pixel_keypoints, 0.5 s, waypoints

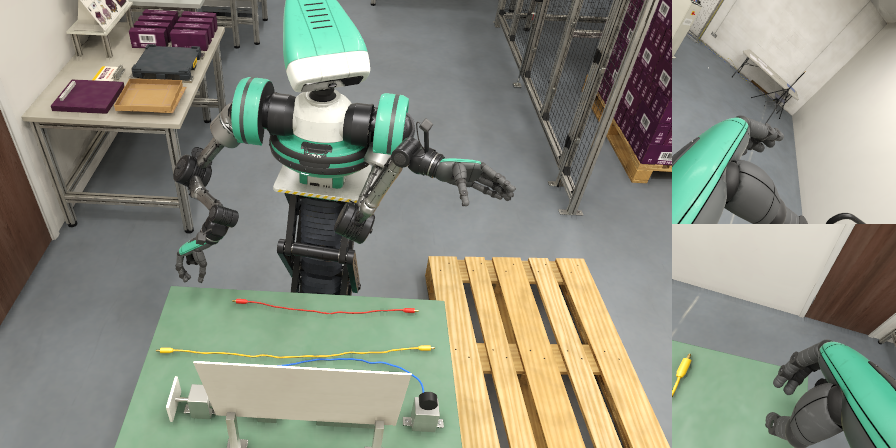R -410 153 1692, 0 92 38, -96 -10 25, 27, tips 15 26 125, 24 68 126, 6 68 125, -10 40 66, -21 39 60. L 337 -64 1305, 37 73 -57, -93 25 -29, 96, tips 15 12 123, 21 -106 124, 4 -106 125, -13 -107 122, -28 -104 102. Base. Camera 1380, 3 -75 -66

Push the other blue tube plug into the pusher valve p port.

R354521500364578501352576499t500500500m500500500r500500500l500500500 L624402501628465501672447501 B497483424
